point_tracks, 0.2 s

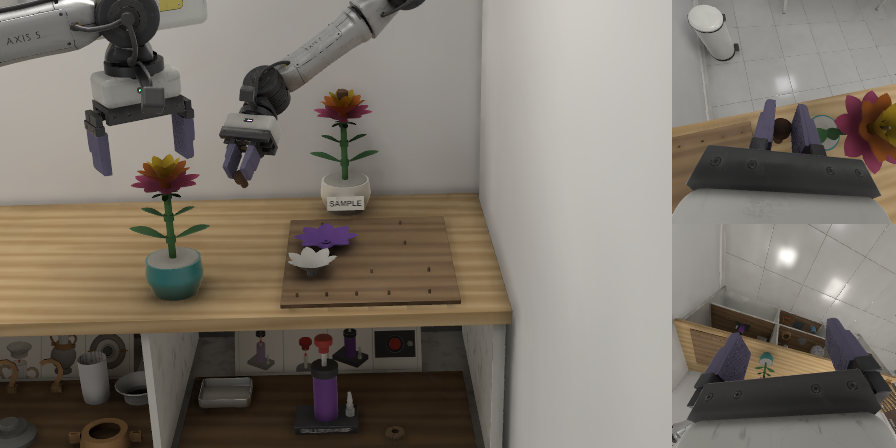R -233 -85 1336, 3 92 39, -86 23 -46, 94. L -174 -99 1967, -26 85 -46, -94 -11 34, 23. Base. Camera 927, -3 -92 -39
0: (132.1, 55.5, 1.289)
1: (185.9, 143.5, 1.363)
2: (97.6, 162.2, 1.310)
10: (257.4, 113.4, 2.022)
11: (226.7, 166.5, 1.974)
12: (248.4, 168.7, 1.960)
base: (0.000, 0.000, 0.000)

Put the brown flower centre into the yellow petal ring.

0: (132.1, 55.5, 1.289)
1: (185.7, 143.5, 1.363)
2: (97.4, 162.2, 1.310)
10: (239.3, 104.7, 2.036)
11: (212.3, 151.0, 1.968)
12: (222.5, 151.9, 1.962)
